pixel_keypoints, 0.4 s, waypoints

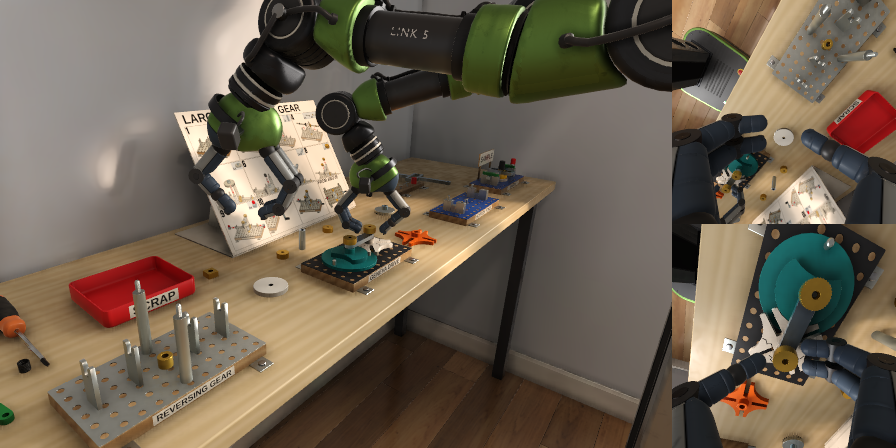R 66 16 877, -4 93 36, -98 -10 17, 34, tips 0 -26 130, 12 24 130, -12 25 131. L -113 -12 585, -3 94 35, -99 -7 12, 33, tips 0 26 130, 12 -24 131, -12 -24 131. Base. Camera 1177, 2 -94 -35

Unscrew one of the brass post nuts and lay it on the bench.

R537420500536517480529504519t500500500i500499500m500500500 L408345500392483501434487500t500500500i500500500m500500500 B500500500
